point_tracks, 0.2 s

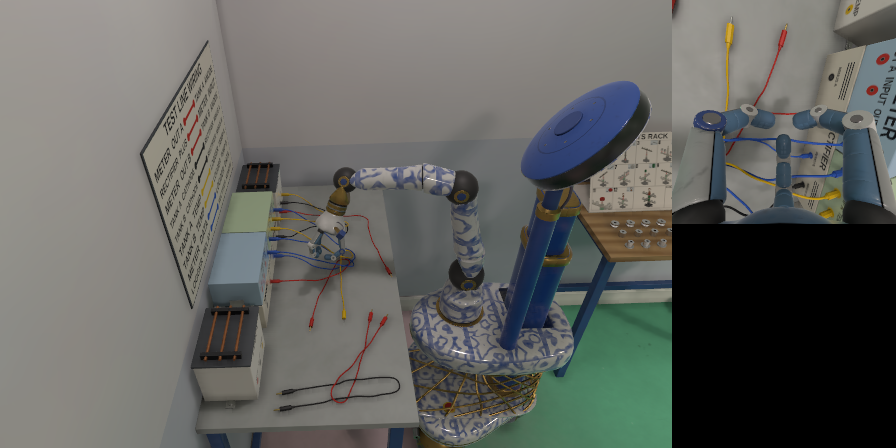R -49 100 1457, -31 91 29, -93 -34 9, 23, tips 0 -19 133, 16 10 132, -18 10 132. Base. Camera 1134, -3 -78 -63
0: (331.0, 220.1, 1.422)
1: (325.6, 258.3, 1.455)
2: (312.5, 253.4, 1.459)
3: (0.000, -0.019, 0.133)
4: (0.016, 0.010, 0.132)
5: (-0.018, 0.010, 0.132)
base: (0.000, 0.000, 0.000)

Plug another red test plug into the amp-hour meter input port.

0: (325.4, 232.1, 1.418)
1: (323.8, 271.1, 1.446)
2: (309.8, 268.3, 1.443)
3: (0.000, -0.020, 0.132)
5: (-0.017, 0.010, 0.132)
